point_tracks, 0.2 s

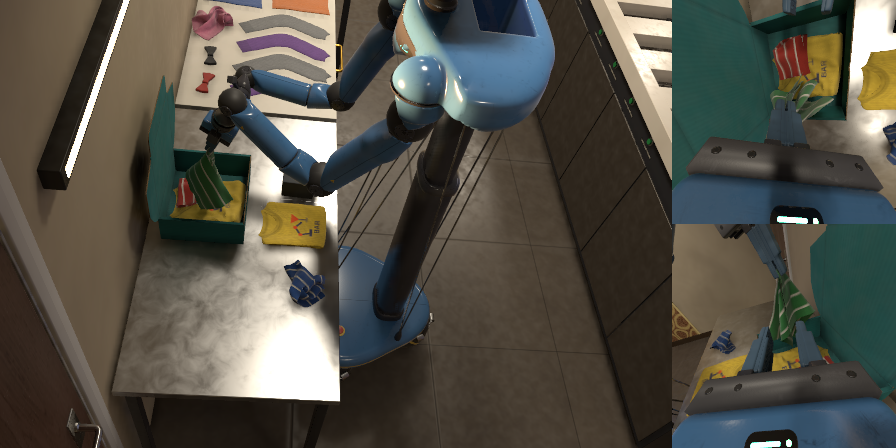R -343 -291 1930, -22 85 -47, -97 -24 2, 34. L -365 -228 1809, -42 41 81, 84 52 17, 2. Base. Camera 1653, 13 -60 -79
0: (236.2, 100.2, 1.987)
1: (233.1, 131.5, 1.930)
2: (216.3, 127.4, 1.931)
10: (220.9, 122.8, 1.712)
11: (213.2, 147.0, 1.811)
12: (206.5, 143.0, 1.807)
base: (0.000, 0.000, 0.000)

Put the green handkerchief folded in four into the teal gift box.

0: (236.1, 100.2, 1.987)
1: (233.0, 131.5, 1.930)
2: (216.2, 127.4, 1.931)
10: (218.4, 123.5, 1.709)
11: (211.9, 147.1, 1.810)
12: (205.9, 143.5, 1.807)
